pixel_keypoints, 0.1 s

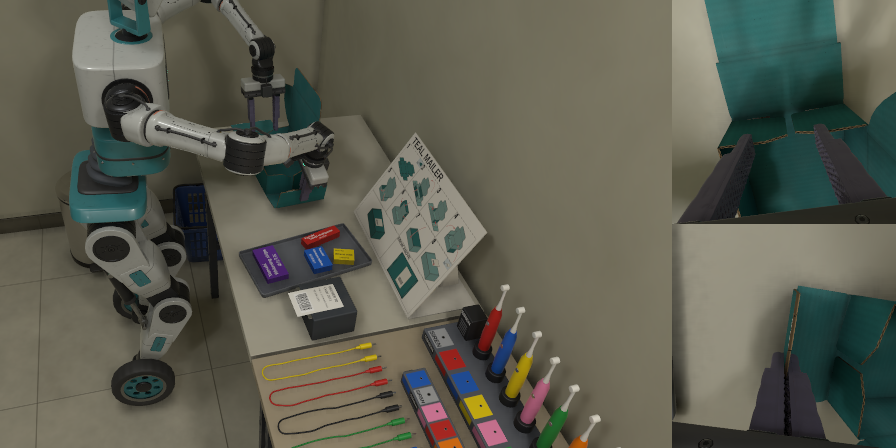R -93 -83 1833, -20 54 82, -35 -82 46, 2. L -229 -307 2031, -4 82 57, 92 -19 34, 64. Base. Camera 1997, 9 -75 -65

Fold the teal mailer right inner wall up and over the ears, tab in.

R474410498468453498467448496 L426310506440358507412364505 B500500500
